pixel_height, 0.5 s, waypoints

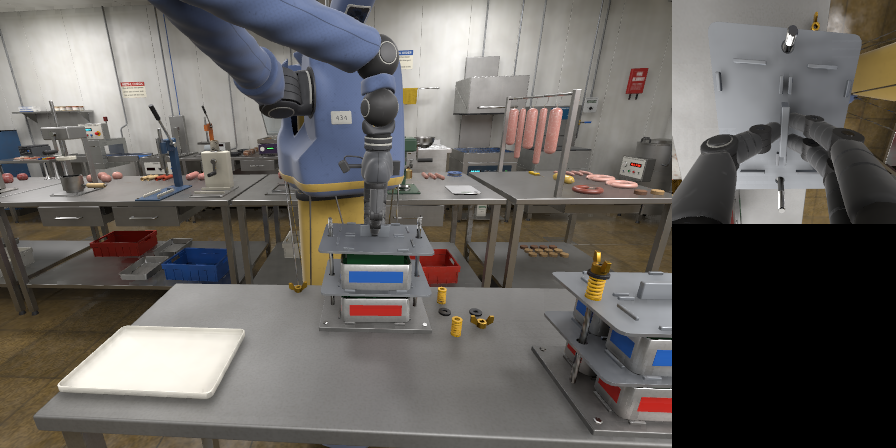R 86 255 758, -2 100 6, 8 -6 100, 4, tips 0 -14 175, 15 13 177, -15 13 177. Base. Camera 485, -1 31 95, 100 2 0

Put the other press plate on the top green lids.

R374230213500500500496t500516493i500487495m500487495
